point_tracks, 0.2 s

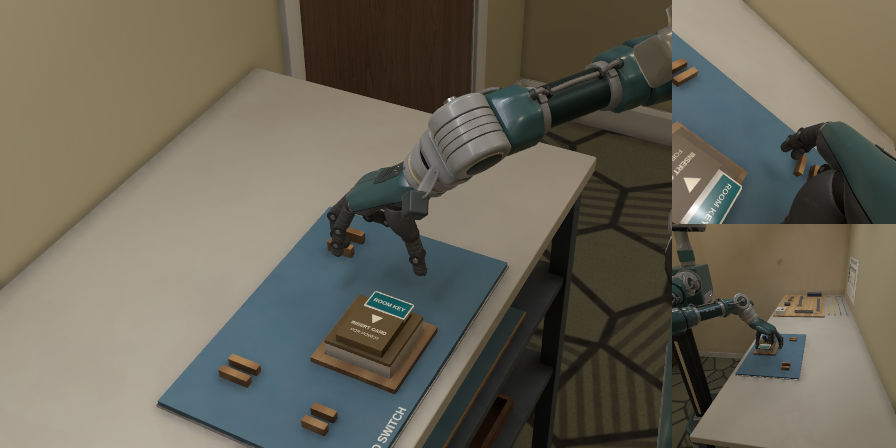R 52 37 1271, 5 76 64, -89 -26 38, 91, tips 15 -7 124, 24 99 126, 6 99 125, -10 40 66, -22 39 60. Camera 920, -6 -77 -64
0: (375.4, 175.0, 1.193)
1: (420.2, 265.6, 1.250)
2: (337.6, 241.3, 1.292)
3: (0.015, -0.007, 0.124)
4: (0.024, 0.099, 0.126)
5: (0.006, 0.099, 0.125)
6: (-0.010, 0.040, 0.066)
7: (-0.022, 0.039, 0.060)

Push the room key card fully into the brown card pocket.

0: (376.2, 146.7, 1.178)
1: (422.0, 239.8, 1.234)
2: (338.3, 216.2, 1.276)
3: (0.015, -0.006, 0.124)
7: (-0.021, 0.039, 0.059)
